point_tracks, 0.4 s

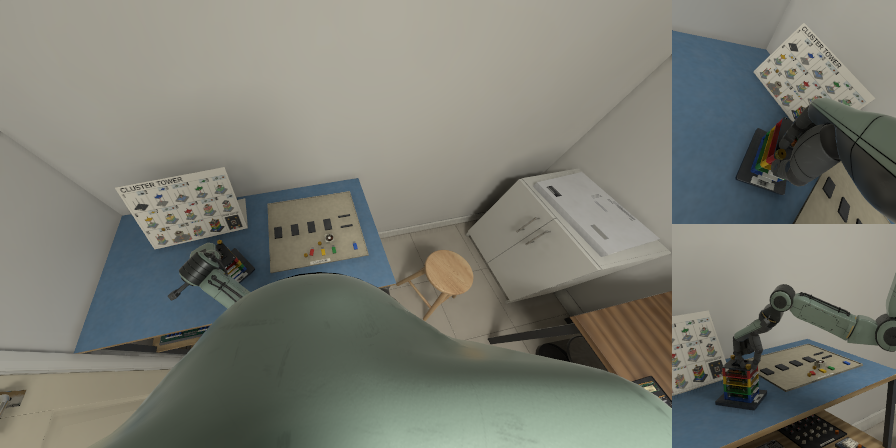R -442 166 819, 1 53 85, -63 -66 42, 11, tips 19 35 148, 21 77 150, 8 54 77, -13 52 68. Base. Camera 941, 0 -53 -85
0: (196.4, 255.2, 0.717)
1: (215.7, 271.7, 0.812)
2: (212.3, 265.4, 0.825)
3: (0.019, 0.035, 0.148)
4: (0.021, 0.077, 0.150)
5: (0.008, 0.054, 0.077)
6: (-0.013, 0.052, 0.068)
base: (0.000, 0.000, 0.000)

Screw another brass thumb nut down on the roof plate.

0: (196.5, 254.9, 0.717)
1: (217.3, 269.8, 0.816)
2: (210.4, 266.8, 0.822)
4: (0.020, 0.078, 0.150)
5: (0.008, 0.052, 0.087)
6: (-0.013, 0.050, 0.078)
base: (0.000, 0.000, -0.001)
